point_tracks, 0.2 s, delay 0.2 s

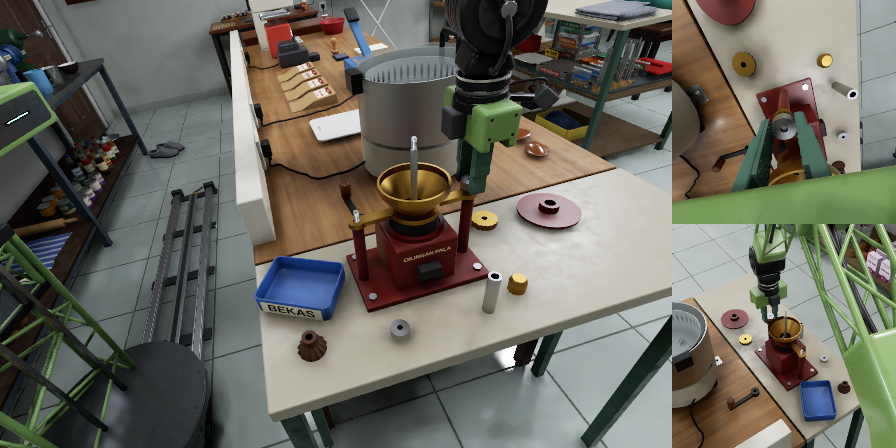R 203 -57 538, 13 77 62, 19 59 -78, 27. Base. Camera 461, -13 -77 -62
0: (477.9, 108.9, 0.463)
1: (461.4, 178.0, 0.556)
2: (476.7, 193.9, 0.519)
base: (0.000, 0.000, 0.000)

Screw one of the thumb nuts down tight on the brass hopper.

0: (477.9, 109.2, 0.464)
1: (459.2, 175.8, 0.562)
2: (479.2, 196.9, 0.514)
